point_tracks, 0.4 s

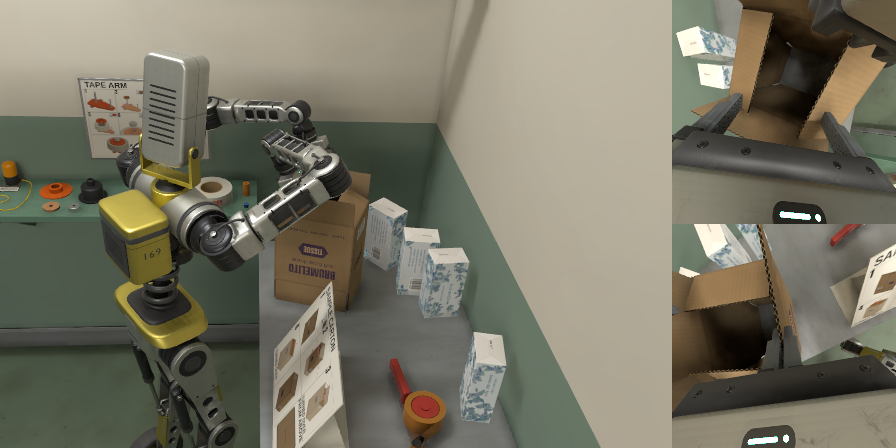R -78 -58 1881, 41 77 49, -21 60 -77, 3. L -52 -136 1975, 27 88 39, -94 17 29, 110. Base. Camera 1400, 7 -82 -56
0: (288.9, 168.6, 1.823)
1: (308.5, 200.5, 1.890)
2: (306.6, 205.1, 1.872)
10: (306.1, 140.3, 1.928)
11: (297.7, 181.5, 1.993)
12: (338.2, 173.4, 1.956)
base: (0.000, 0.000, 0.000)

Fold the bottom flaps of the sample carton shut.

0: (289.3, 168.4, 1.823)
1: (308.1, 200.8, 1.889)
2: (306.4, 204.8, 1.874)
10: (315.7, 152.6, 1.944)
11: (302.7, 191.4, 2.011)
12: (343.9, 187.8, 1.980)
